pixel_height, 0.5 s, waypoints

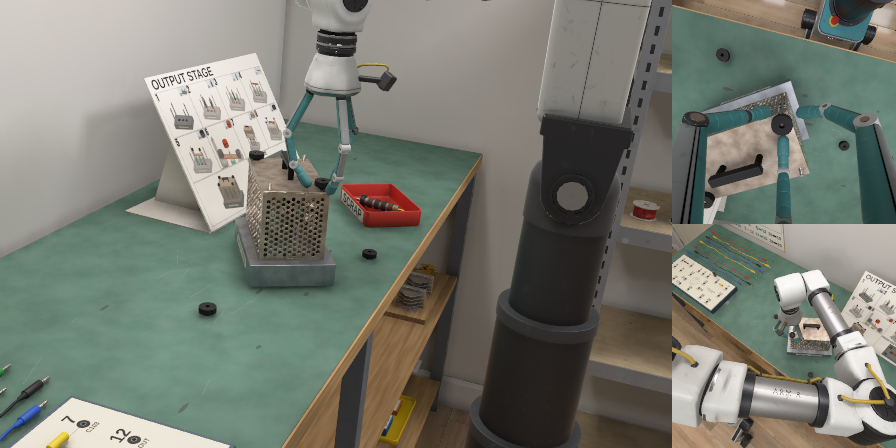R 17 387 1187, 0 100 0, -59 0 -81, 36, tips 0 -25 199, 20 12 199, -22 12 199. Base. Camera 560, 3 36 93, 100 -9 0

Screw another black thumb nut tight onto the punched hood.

R323181174500397501502t500500500i502500500m499501500 B500500500
